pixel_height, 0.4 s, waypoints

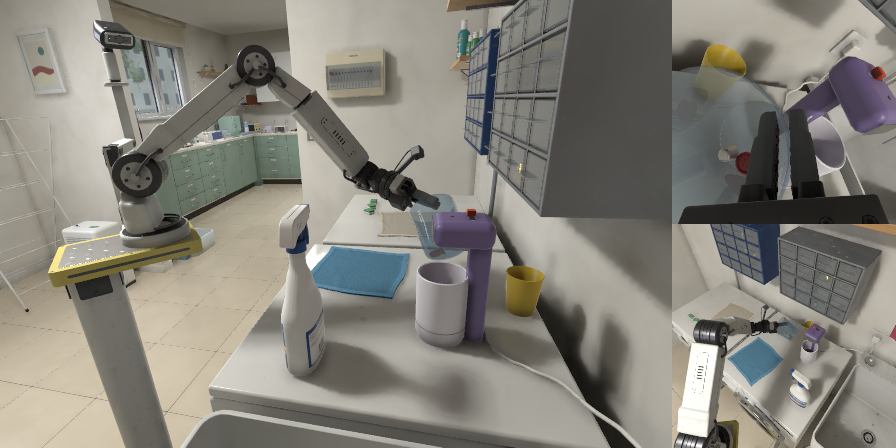R 196 211 704, 69 20 -69, -40 -70 -59, 7. Camera 424, -2 33 94, 100 5 0

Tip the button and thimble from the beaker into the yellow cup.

R464198218472482503493
